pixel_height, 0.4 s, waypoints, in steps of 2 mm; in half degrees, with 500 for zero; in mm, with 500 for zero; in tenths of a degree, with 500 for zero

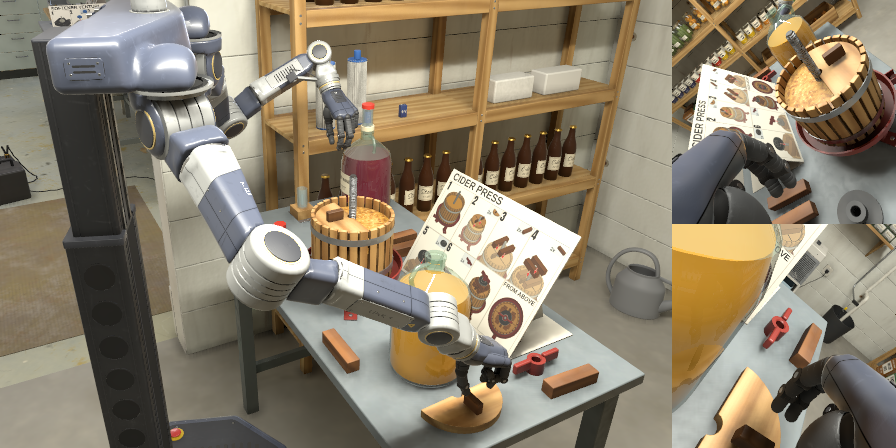R 263 775 868, 5 100 3, 87 -5 50, 34, tips 15 22 124, 24 71 126, 6 71 125, -10 40 66, -21 39 59. L 4 552 1562, 0 100 0, -54 0 84, 34, tips 15 -22 124, 24 -71 125, 6 -72 125, -10 -40 66, -21 -39 60. Base. Camera 1604, 0 46 89, 100 0 0

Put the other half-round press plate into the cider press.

R474400394500500500499t500500500i500500500m500500500r500500500l499500500 L336141526500500500501t500500500i500500500l500500500 B500500500
